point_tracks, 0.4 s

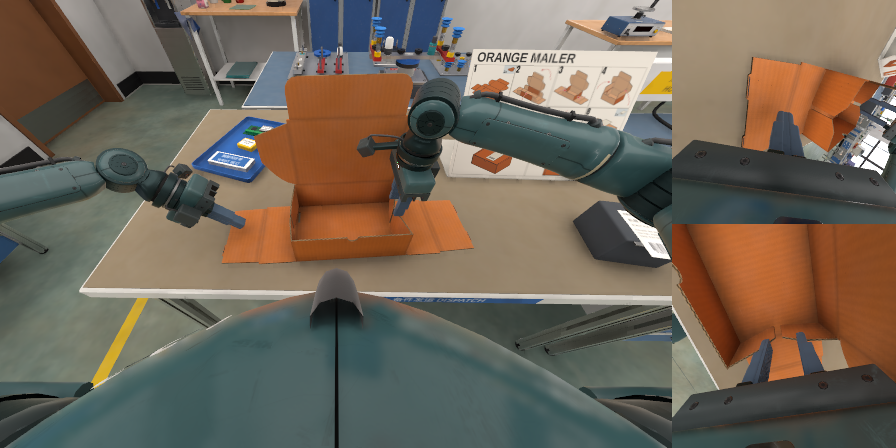R 131 -46 496, -2 53 85, -6 -84 53, 35. L -217 -4 516, 68 41 61, 73 -46 -51, 0. Base. Head 0 52. Camera 1241, 0 -62 -79
0: (413.4, 158.2, 0.394)
1: (398.8, 211.9, 0.481)
2: (393.7, 191.5, 0.510)
10: (178.6, 195.4, 0.443)
11: (239.9, 219.0, 0.511)
12: (235.3, 223.2, 0.521)
base: (0.000, 0.000, 0.000)
head: (0.002, 0.907)

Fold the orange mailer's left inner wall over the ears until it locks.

0: (412.8, 161.1, 0.400)
1: (398.8, 214.2, 0.485)
2: (393.6, 193.7, 0.515)
10: (187.4, 180.0, 0.396)
11: (249.7, 207.8, 0.481)
12: (237.9, 214.2, 0.494)
